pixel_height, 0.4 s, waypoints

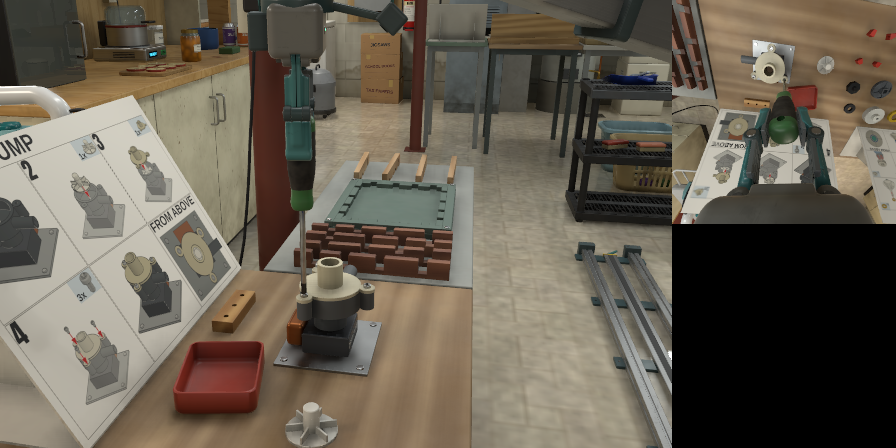R -37 146 638, 0 100 0, -4 0 -100, 32. Base. Camera 407, 0 35 94, 100 0 0

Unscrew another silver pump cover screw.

R298142259500371500468 B500500500
